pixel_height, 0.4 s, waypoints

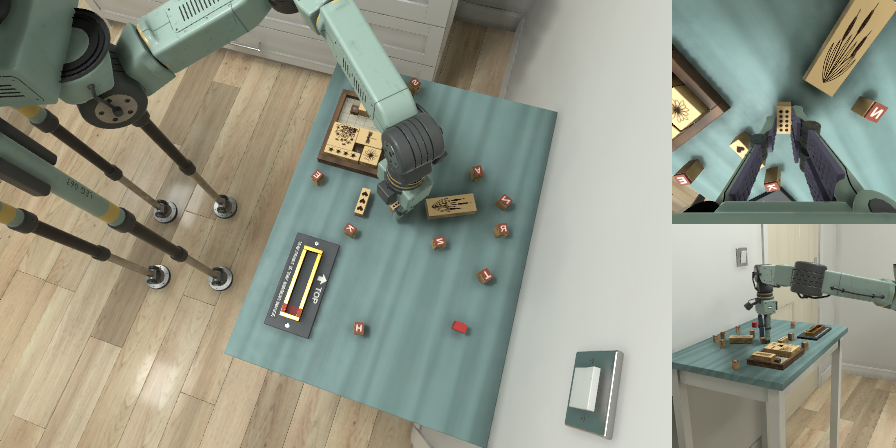R 76 797 291, 0 100 0, 59 0 -81, 17. Base. Camera 832, -6 95 30, 100 6 0

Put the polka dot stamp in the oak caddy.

R397193066500504500492
